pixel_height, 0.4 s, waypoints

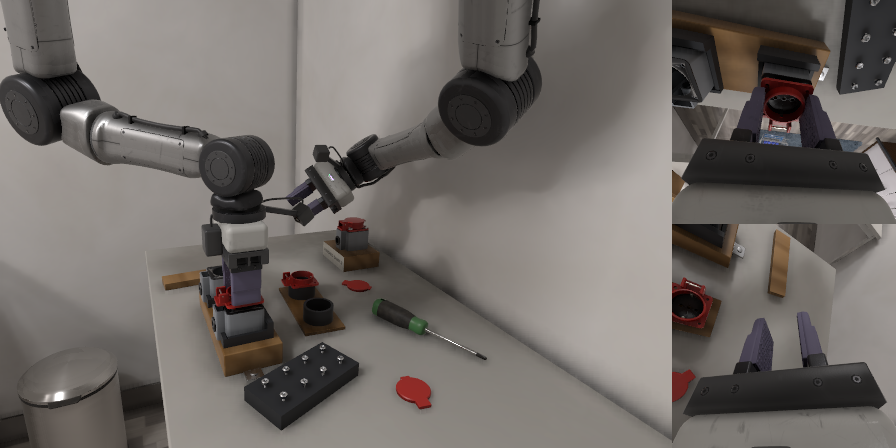R -66 222 816, -80 58 -15, -55 -62 55, 30. L -122 266 535, 0 100 0, 43 0 -90, 41. Base. Camera 372, 1 30 95, 100 -4 0

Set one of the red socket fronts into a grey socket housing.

R298205150500500500500 L240291098500500500494 B500500500
